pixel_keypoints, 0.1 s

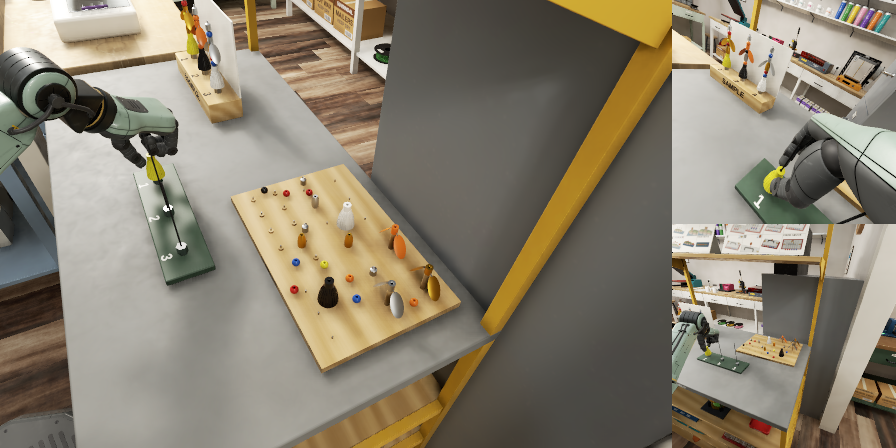R -345 -129 780, -19 53 83, 70 -51 49, 10, tips 20 36 149, 21 76 150, 8 53 79, -13 50 70. Base. Camera 570, 6 -70 -72

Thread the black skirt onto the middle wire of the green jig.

R302321499305400497323388501t500499500i500501500m500500507r500499507 B500500500
